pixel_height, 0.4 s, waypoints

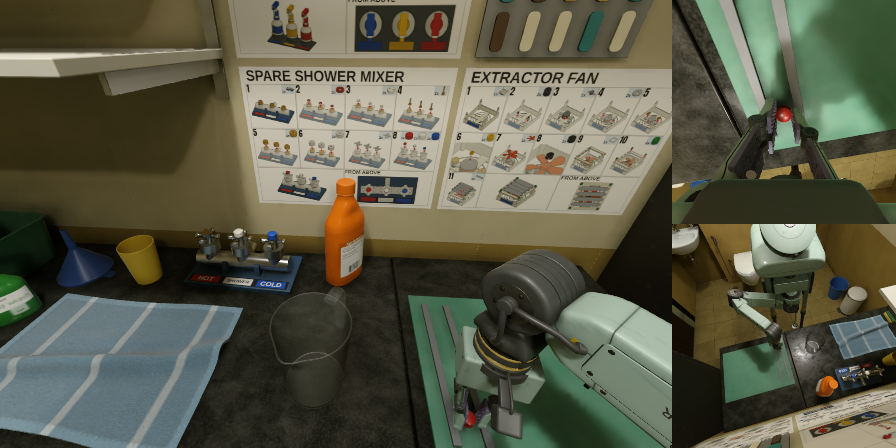R 197 459 215, 0 100 0, 95 0 -30, 19. Base. Head 10 32. Camera 492, 0 53 85, 100 0 0

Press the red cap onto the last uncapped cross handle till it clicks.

R463395046500500500494 B500500500
